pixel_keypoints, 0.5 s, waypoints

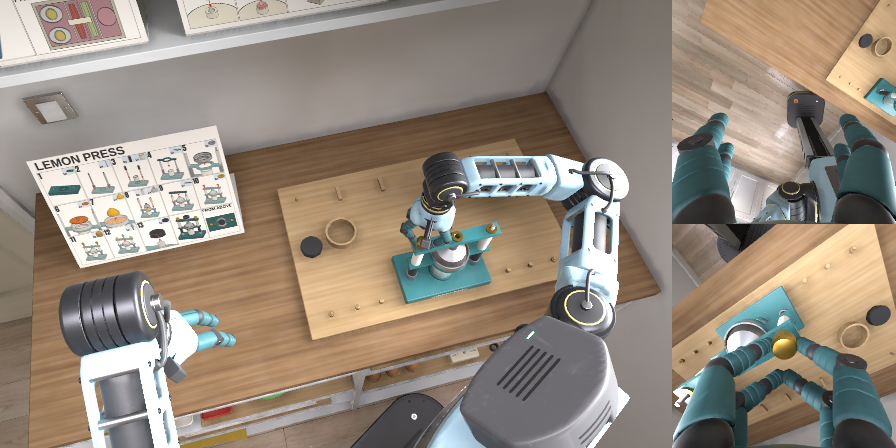R 189 21 1066, 0 46 89, -96 -25 13, 19, tips 19 -17 130, 19 18 131, -19 5 126, -19 -6 126. L -202 182 650, 0 46 89, 72 -61 32, 112, tips 19 66 131, 19 -66 131, -19 -66 131, -19 66 131. Base. Camera 2047, 0 -46 -89

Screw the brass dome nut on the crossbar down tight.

R605483492595531490593516495t500512496i500481493m500498499r500503499
